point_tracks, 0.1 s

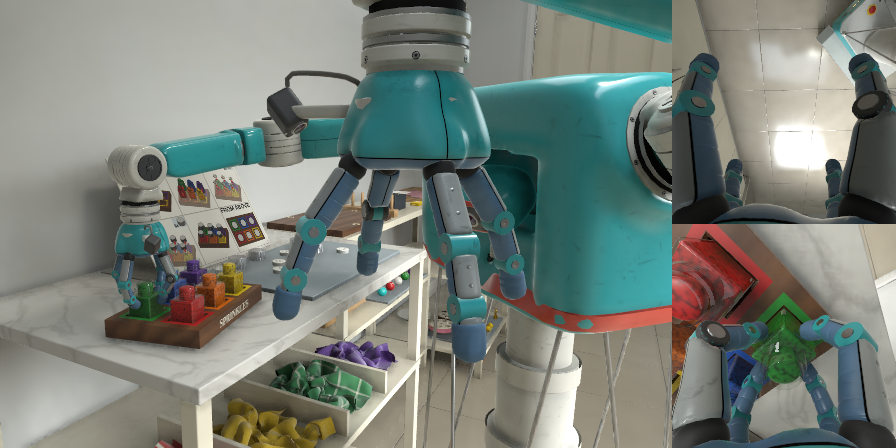R -313 120 846, -1 98 19, -97 -5 25, 40, tips 0 -27 122, 27 0 122, 0 26 122, -27 0 122. L 43 40 310, -1 98 18, -27 -18 95, 126, tips 0 73 123, 73 0 123, 0 -73 123, -73 0 123. Base. Camera 335, 1 -98 -18
0: (140.3, 224.1, 0.824)
1: (161.0, 297.3, 0.839)
2: (129.0, 294.0, 0.854)
3: (0.000, -0.027, 0.122)
4: (0.027, 0.000, 0.122)
5: (0.000, 0.026, 0.122)
6: (-0.027, 0.000, 0.122)
10: (412.9, 84.3, 0.288)
11: (366.3, 259.9, 0.379)
12: (468.0, 336.9, 0.241)
13: (0.000, 0.073, 0.123)
14: (0.073, 0.000, 0.123)
15: (0.000, -0.073, 0.123)
16: (-0.073, 0.000, 0.123)
base: (0.000, 0.000, 0.000)

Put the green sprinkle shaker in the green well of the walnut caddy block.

0: (139.7, 212.7, 0.821)
1: (161.0, 286.5, 0.835)
2: (127.8, 283.3, 0.851)
3: (0.000, -0.029, 0.122)
5: (0.000, 0.027, 0.122)
6: (-0.028, 0.000, 0.122)
10: (414.2, 83.0, 0.287)
11: (367.0, 259.3, 0.378)
12: (469.5, 336.3, 0.240)
